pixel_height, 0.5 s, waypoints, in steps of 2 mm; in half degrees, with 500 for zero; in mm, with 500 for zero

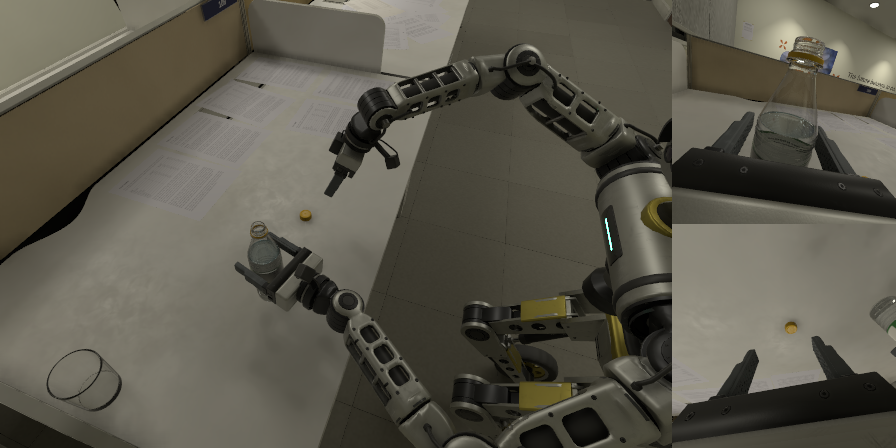R 4 558 630, -38 92 9, -24 -1 -97, 75. L -148 573 427, -82 -7 56, 56 0 83, 80. Camera 1442, 1 75 66, 100 -1 0

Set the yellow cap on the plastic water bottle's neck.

R313198409504497512487 L256252434500500500487
